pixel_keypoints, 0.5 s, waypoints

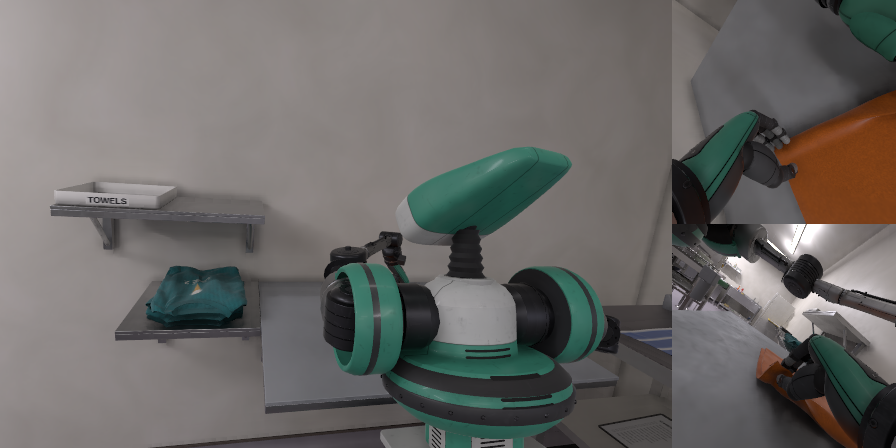R 200 323 1083, -70 71 -3, -67 -68 -29, 0, tips 14 44 123, 17 60 127, 4 57 126, -12 50 122, -27 51 110. L 187 264 1290, -46 86 21, -87 -39 -32, 31, tips 15 -23 124, 21 -69 125, 4 -69 125, -13 -70 122, -28 -71 109. Base. Camera 1354, 9 -98 -19

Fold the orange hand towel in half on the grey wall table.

R594618500569665501563657499t505528485i502476490m501489495r499500499l500500500 L569564499548604500557609498t500498500i499500500m500500500r500500500l500500500 B500500500
